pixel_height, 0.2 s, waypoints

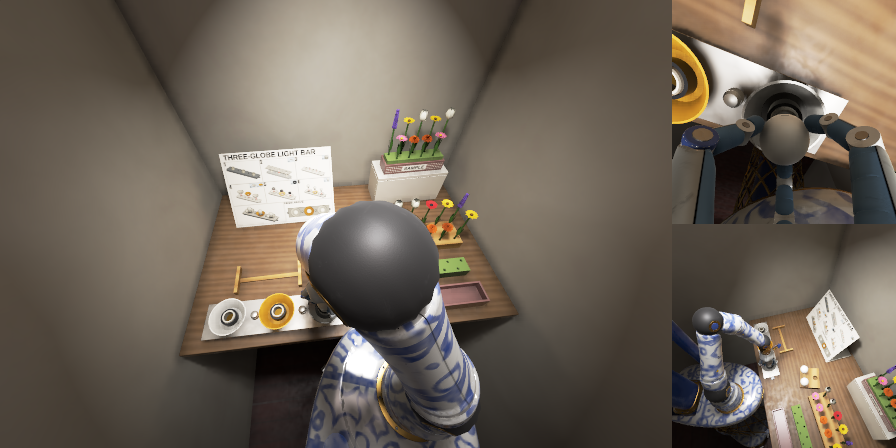R -34 688 241, 0 100 0, 100 0 -5, 48, tips 0 -31 146, 28 16 146, -27 17 146. Base. Camera 778, 0 79 61, 100 0 0

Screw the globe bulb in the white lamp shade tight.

R323300090500514500501t500499500i501501500m498501500 B500500500
